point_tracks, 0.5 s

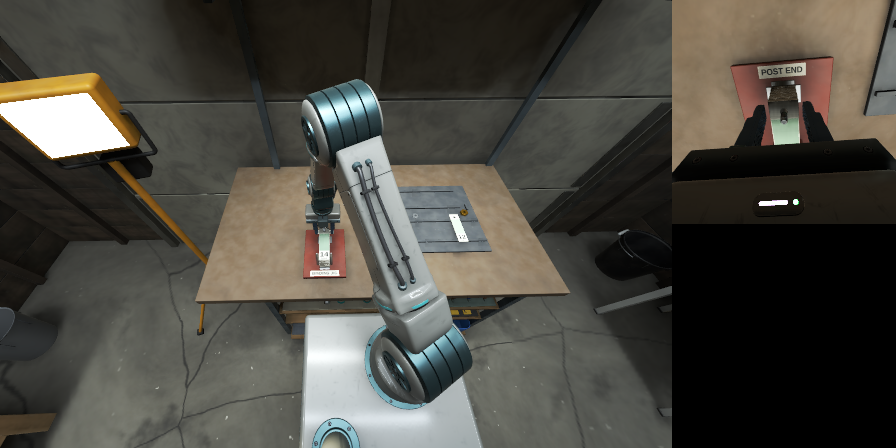R -42 22 868, 0 59 81, 100 -2 2, 45. Base. Camera 795, 0 -59 -81
0: (321.8, 207.8, 0.771)
1: (314.2, 229.4, 0.868)
2: (332.3, 229.0, 0.869)
base: (0.000, 0.000, 0.000)

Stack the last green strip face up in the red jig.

0: (329.9, 197.1, 0.748)
1: (321.2, 220.6, 0.844)
2: (339.8, 220.2, 0.845)
